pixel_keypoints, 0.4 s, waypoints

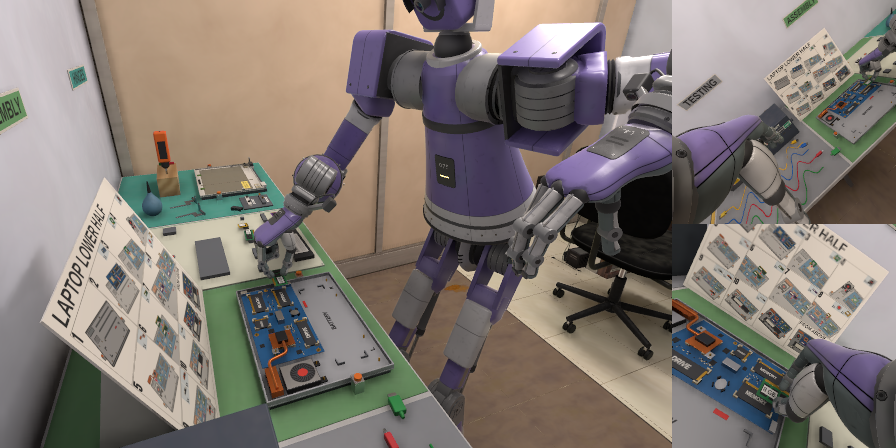R -128 103 869, 3 93 38, -93 16 -33, 4, tips 15 33 123, 16 60 125, 7 45 64, -10 43 56. L 247 29 434, 1 90 43, 98 -9 17, 96, tips 15 12 123, 21 -106 124, 4 -106 125, -13 -107 122. Base. Camera 528, -1 -90 -43

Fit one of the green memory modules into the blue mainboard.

R440515486449590484441593487t501509497i501492497m500499500r500500501 L755373500772530500677545500 B500500500
